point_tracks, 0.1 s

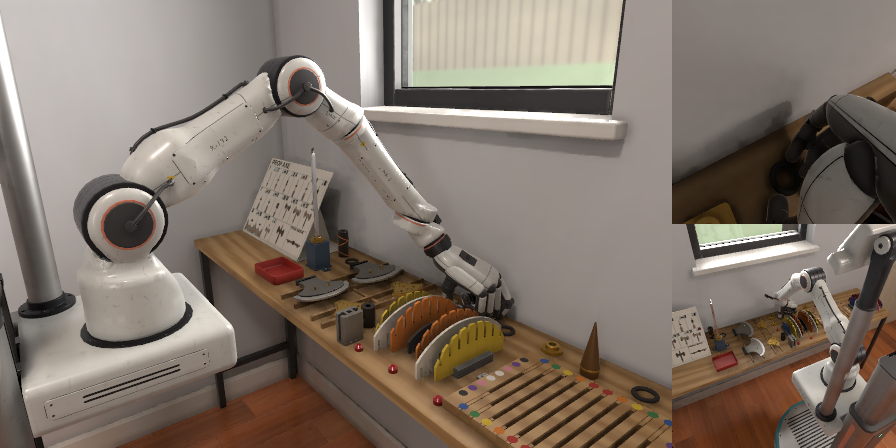R 327 221 1149, 9 92 38, 89 9 -45, 28, tips 23 32 154, 23 100 156, 9 62 106, -14 57 94, -30 55 85. Base. Camera 555, -4 -96 -29
0: (475.0, 272.0, 1.103)
1: (464.0, 315.3, 1.159)
2: (484.6, 319.0, 1.138)
3: (0.023, 0.032, 0.154)
4: (0.023, 0.100, 0.156)
5: (0.009, 0.062, 0.106)
6: (-0.014, 0.057, 0.094)
7: (-0.030, 0.055, 0.085)
base: (0.000, 0.000, 0.000)

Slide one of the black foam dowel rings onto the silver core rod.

0: (475.5, 272.9, 1.103)
1: (464.4, 316.2, 1.159)
2: (485.1, 319.9, 1.137)
3: (0.024, 0.032, 0.155)
4: (0.023, 0.101, 0.157)
6: (-0.015, 0.057, 0.094)
7: (-0.030, 0.055, 0.084)
